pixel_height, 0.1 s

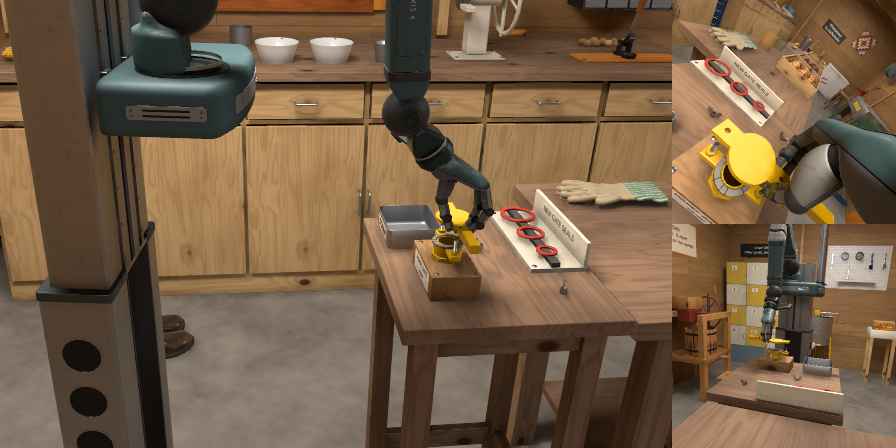R 232 531 1144, 1 100 0, 99 -1 12, 20, tips 15 28 124, 22 63 125, 5 63 125. Base. Camera 667, 1 42 91, 100 -3 0

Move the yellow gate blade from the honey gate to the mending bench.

R474225131500500500485t503529488i498482493m500487495 B500500500
